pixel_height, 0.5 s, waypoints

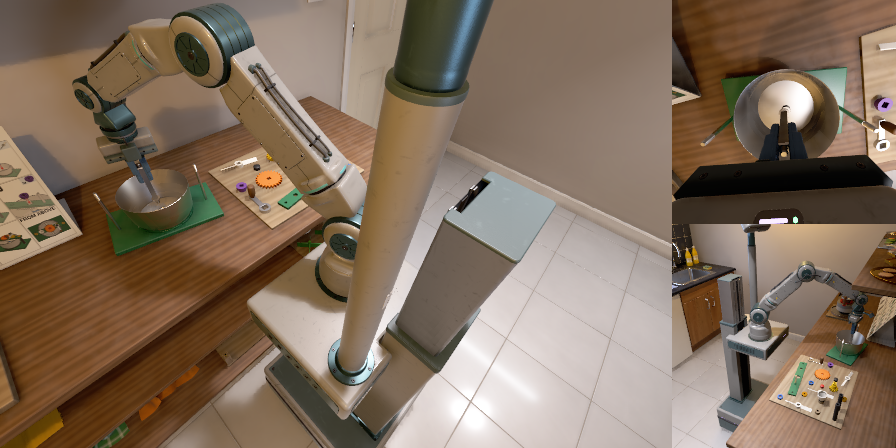R -476 528 628, 0 100 0, 83 0 56, 12. Base. Camera 678, 4 74 68, 100 -6 0

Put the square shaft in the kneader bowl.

R149183128500501500488 B500500500
